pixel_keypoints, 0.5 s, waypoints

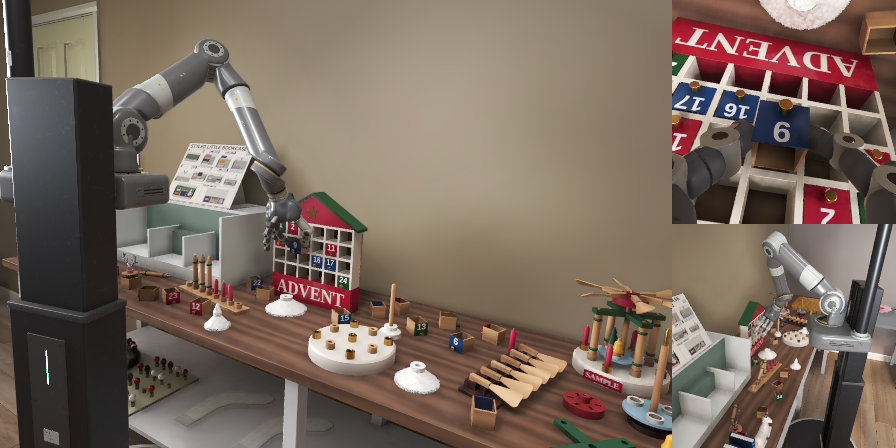R -134 60 1407, 23 80 55, -90 -4 43, 37, tips 0 -34 175, 30 96 176, 0 26 177, -30 97 176. Base. Camera 517, 5 -99 -16

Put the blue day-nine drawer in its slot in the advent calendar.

R450481507466525509455524505t500531489i500500500m500456478r500500500 B500500500
